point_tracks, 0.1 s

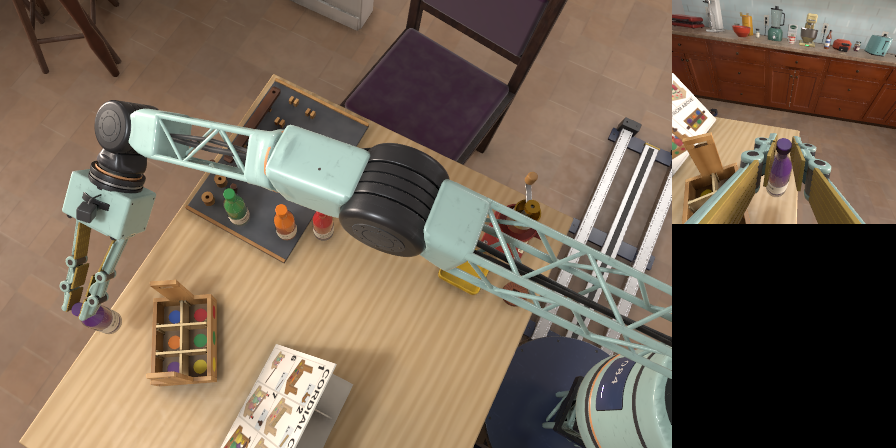R -464 142 1022, -37 89 28, -89 -42 16, 24. Base. Camera 1276, 0 -33 -94
0: (97.1, 242.9, 0.989)
1: (90.4, 306.1, 1.018)
2: (70.5, 295.4, 1.025)
base: (0.000, 0.000, 0.000)

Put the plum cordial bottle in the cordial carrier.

0: (103.5, 266.3, 0.986)
1: (94.5, 327.6, 1.015)
2: (84.6, 323.3, 1.018)
